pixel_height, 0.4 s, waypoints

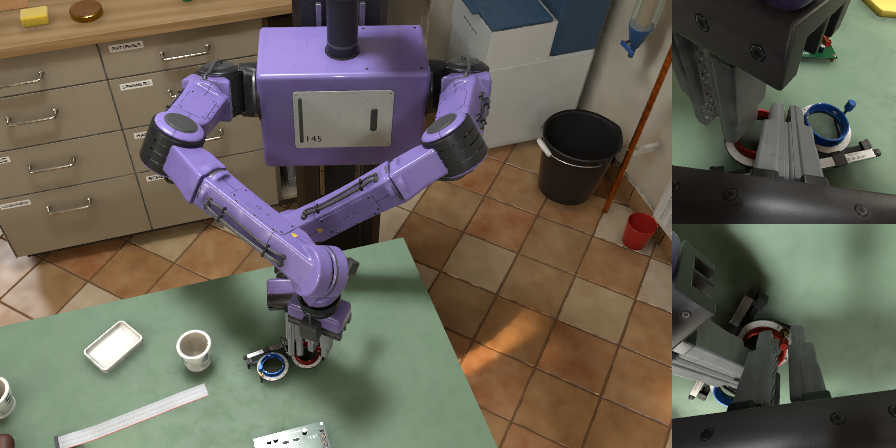R -28 1082 663, 0 100 -1, 91 0 -40, 14. L -72 1091 660, 4 41 -91, -100 -1 -5, 3. Base. Camera 1129, 0 75 66, 100 0 0

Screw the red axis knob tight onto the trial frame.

R319343048500522500486 L295348037500500500497 B500500500
